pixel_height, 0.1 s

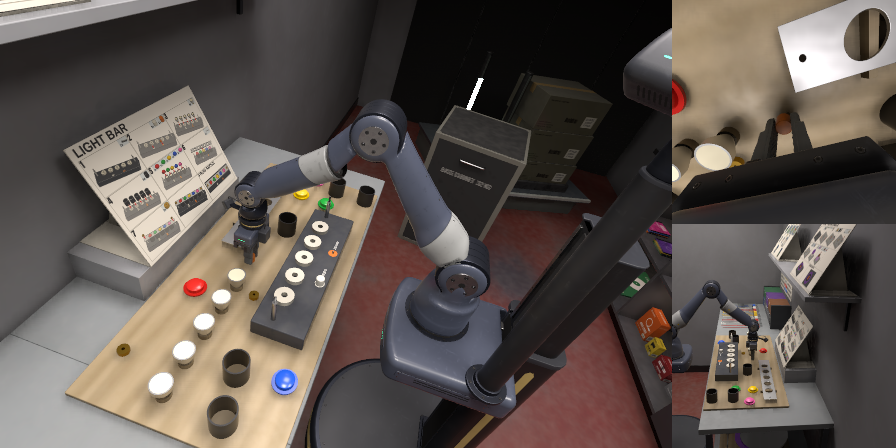R -104 756 733, 0 100 0, 29 0 96, 21. Base. Camera 795, 11 63 77, 99 -17 0

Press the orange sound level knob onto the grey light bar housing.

R257245076500500500480 B500500500
